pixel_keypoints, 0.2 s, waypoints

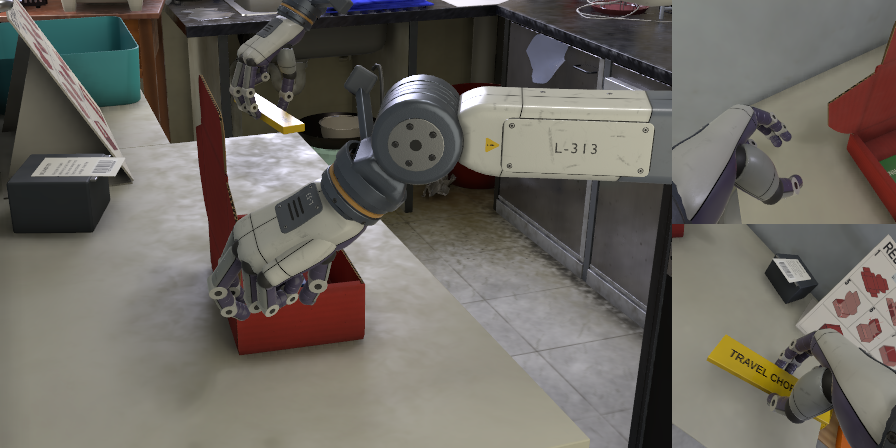R -107 -184 1528, 0 92 39, -88 19 -43, 31, tips 15 24 124, 24 70 126, 6 70 125, -10 41 59, -21 39 53. L -55 65 879, -8 71 70, 97 -10 22, 46, tips 14 -17 124, 24 -77 125, 6 -78 125, -10 -40 66, -21 -39 59. Base. Camera 1311, 0 -92 -39

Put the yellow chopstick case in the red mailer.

R429219462443334461421339465t501517496i499490498m500492497r499501498l500500499 L442462500470600499404613501t500500500i500500500m500500500r500499500l500500500 B500500500
